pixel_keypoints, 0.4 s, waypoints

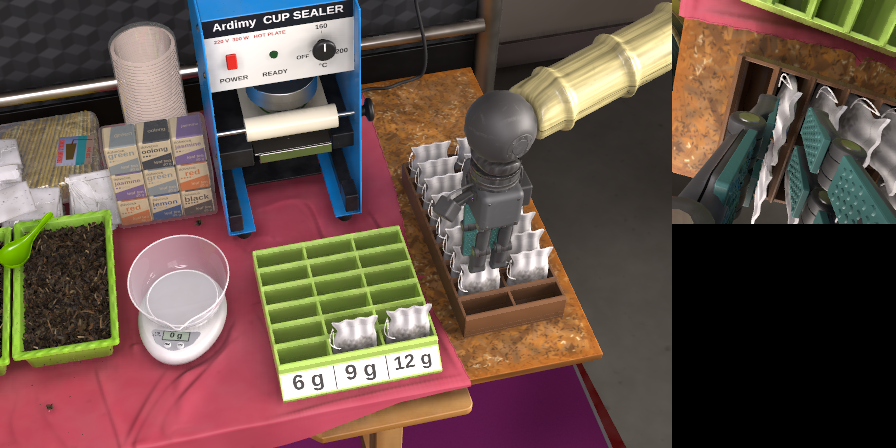R 200 36 1517, 1 66 75, -25 -72 65, 20. Base. Camera 1274, -2 -67 -74

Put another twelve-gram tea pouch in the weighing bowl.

R652476521649579520639548520 B500500500
